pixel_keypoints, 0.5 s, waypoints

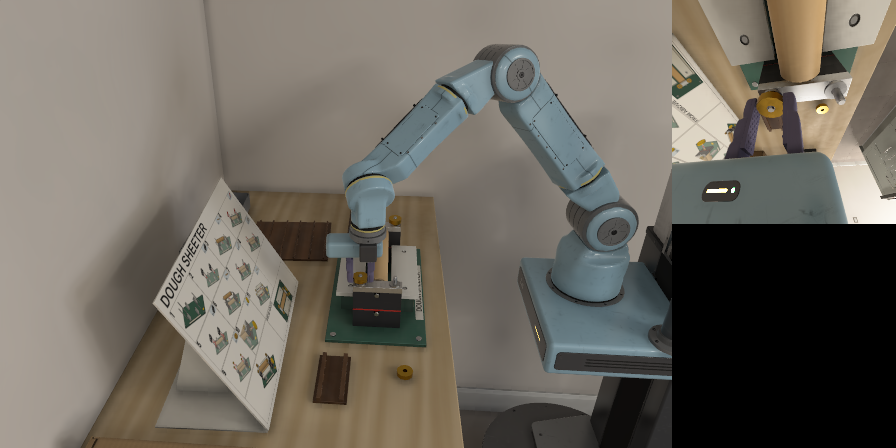R 61 100 1139, 2 86 51, 100 -1 -2, 27. Base. Camera 783, -1 -87 -50

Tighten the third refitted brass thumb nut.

R527501489522572503531588477
